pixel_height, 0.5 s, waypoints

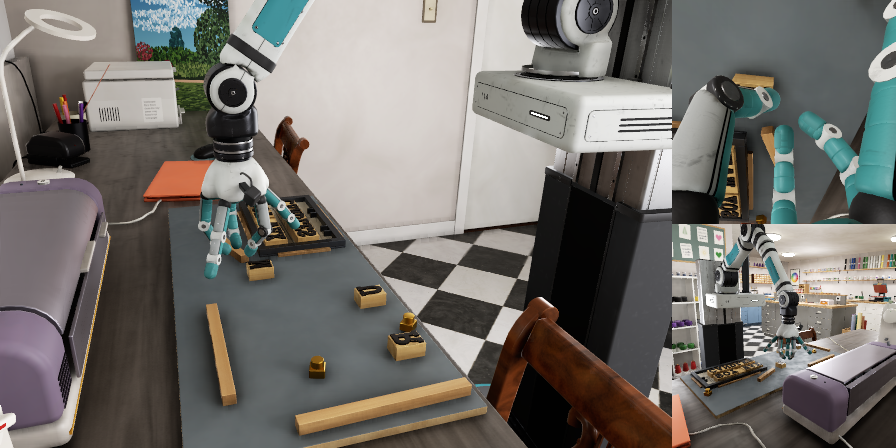R -153 361 796, 0 100 1, -86 0 50, 24, tips 0 -19 145, 105 -34 136, 13 17 146, -12 16 146, -107 -35 134. Base. Camera 436, 0 37 93, 100 -1 0

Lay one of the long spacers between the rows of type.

R214287062499416500499t500500500i503499497m500500499r500500500l503501501
